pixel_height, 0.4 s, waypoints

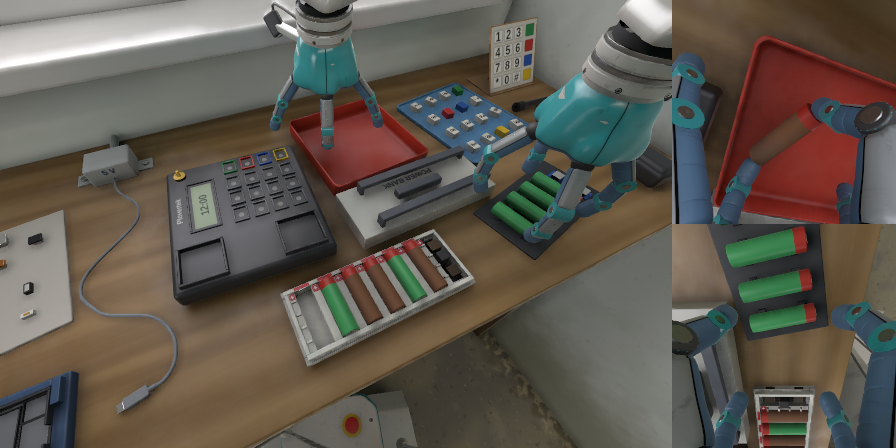R 217 240 217, 0 100 0, -34 0 -94, 90, tips 0 -52 123, 52 0 123, 0 52 123, -52 0 123. L -14 258 379, -1 99 14, -5 -14 99, 59, tips 0 36 123, 76 0 122, 0 -37 123, -76 0 122. Base. Head -7 53. Camera 311, 0 80 60, 100 0 0

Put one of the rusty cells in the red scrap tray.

R532194071t500500500i500500500m500500500r500500500 L326130037501500500486t500489497i500500500m500515497r500500500 B500500500
